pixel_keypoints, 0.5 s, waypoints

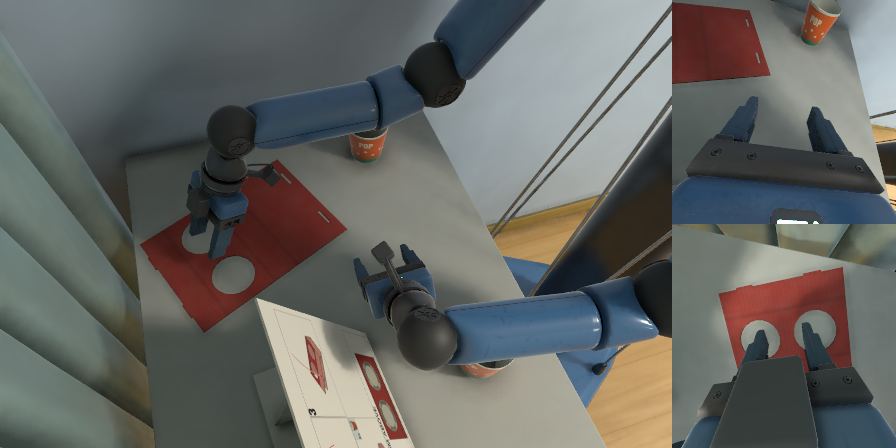R -220 26 880, -32 71 62, -64 -65 42, 50. L 77 62 849, -17 -37 91, 96 -28 6, 70. Base. Camera 818, -1 -54 -84

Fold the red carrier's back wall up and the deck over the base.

R390467549388559547368524542 L566608500 B500500500
